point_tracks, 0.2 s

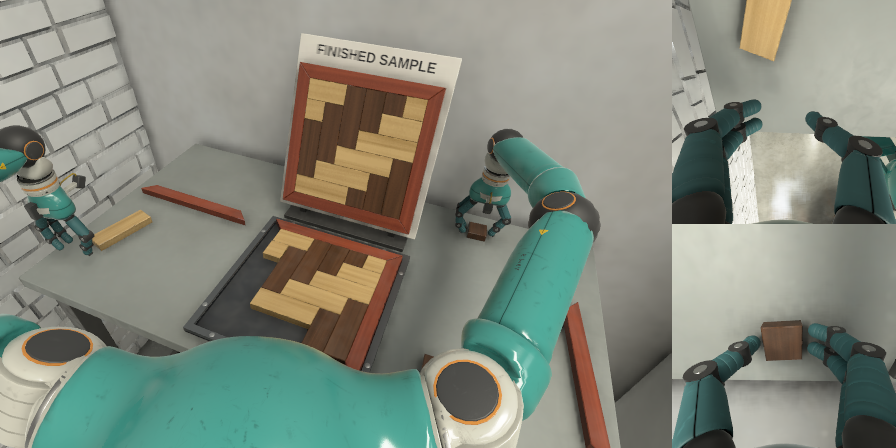R 357 10 995, -2 75 66, -95 -22 22, 53, tips 0 -35 145, 12 35 146, -12 35 147. L -553 44 836, -3 76 65, 93 26 -26, 49, tips 0 33 145, 12 -33 147, -12 -32 147. Base. Camera 680, 3 -75 -66
0: (490.2, 188.4, 0.916)
1: (491.8, 230.1, 0.987)
2: (462.0, 223.6, 1.003)
3: (0.000, -0.035, 0.145)
4: (0.012, 0.035, 0.146)
5: (-0.012, 0.035, 0.147)
10: (48.2, 198.5, 0.758)
11: (86.0, 248.2, 0.827)
12: (61.3, 239.4, 0.845)
13: (0.000, 0.033, 0.145)
14: (0.012, -0.033, 0.147)
15: (-0.012, -0.032, 0.147)
base: (0.000, 0.000, 0.000)

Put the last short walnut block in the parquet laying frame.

0: (489.9, 189.3, 0.918)
1: (491.6, 230.9, 0.989)
2: (461.7, 224.4, 1.005)
3: (0.000, -0.036, 0.145)
4: (0.012, 0.035, 0.147)
10: (48.1, 198.5, 0.758)
11: (86.0, 248.2, 0.827)
12: (61.1, 239.4, 0.845)
15: (-0.012, -0.033, 0.147)
